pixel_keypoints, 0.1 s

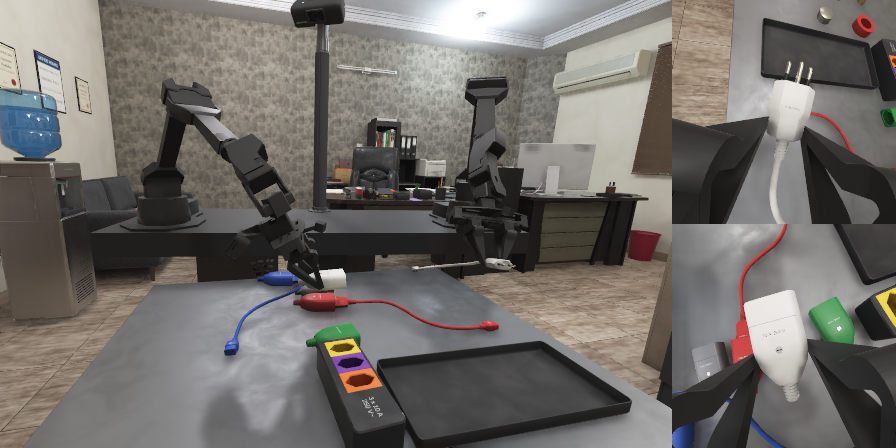R -36 100 554, 44 86 24, 13 20 -97, 42. L 301 73 596, -12 91 -41, -99 -13 -1, 31. Camera 296, 3 -98 -20

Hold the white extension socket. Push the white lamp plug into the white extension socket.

R443469522477546511478559530 L645451524632519515654526503
